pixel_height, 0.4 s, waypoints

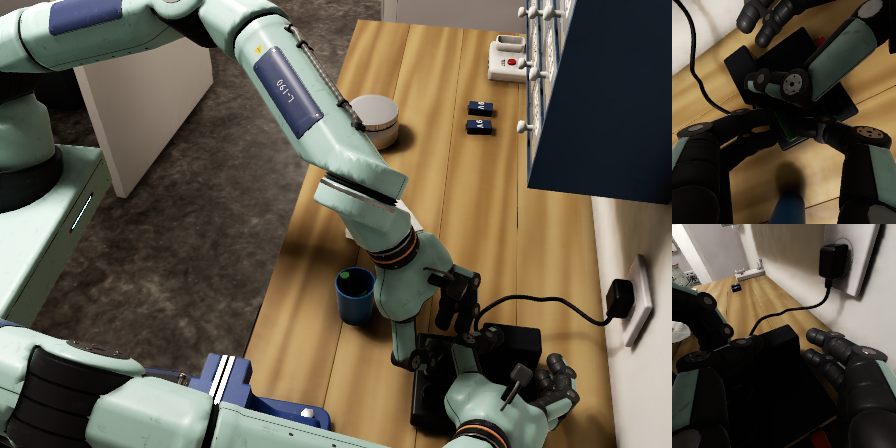R 226 730 470, 44 36 82, 82 21 -53, 55, tips 0 -39 176, 15 38 178, -15 38 178. L 138 739 502, 42 91 -8, -56 19 -80, 18, tips 0 21 158, 15 -20 160, -15 -19 160. Camera 805, -1 72 70, 100 1 0

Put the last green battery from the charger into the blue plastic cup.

R517362060496499499501t500500501i500500500m500500500 L446341060500500500498t500498500i500502500m500502500
